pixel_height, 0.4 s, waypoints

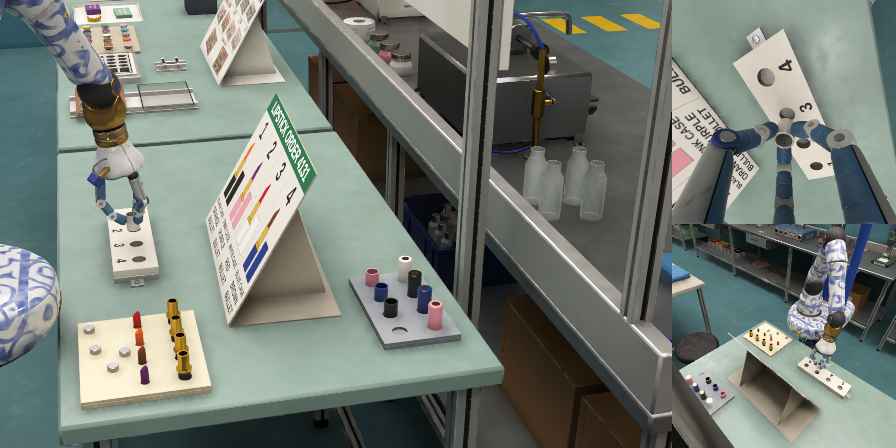R -375 796 1720, 14 99 4, -72 8 69, 19, tips 0 -16 146, 15 9 146, -16 9 146. Base. Camera 883, 0 43 90, 100 0 0

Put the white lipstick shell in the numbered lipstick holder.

R134228059499500502485t500509496i487493493m512493494
